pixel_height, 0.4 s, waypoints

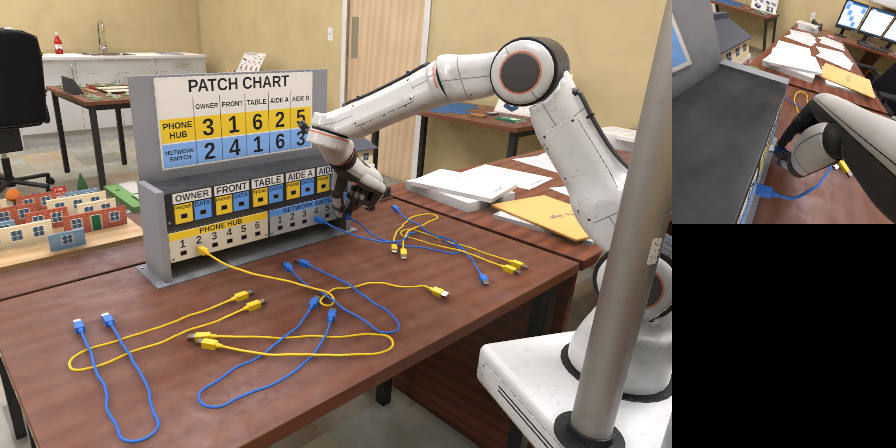R 34 435 1240, -22 93 30, 81 0 59, 0, tips 17 52 176, 23 80 178, 10 65 89, -14 62 79, -31 60 72. Base. Camera 508, 1 36 93, 100 -2 0

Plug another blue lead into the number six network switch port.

R343210073501508500500t508526490i506471487m500500499r500500500l501500500 B500500500
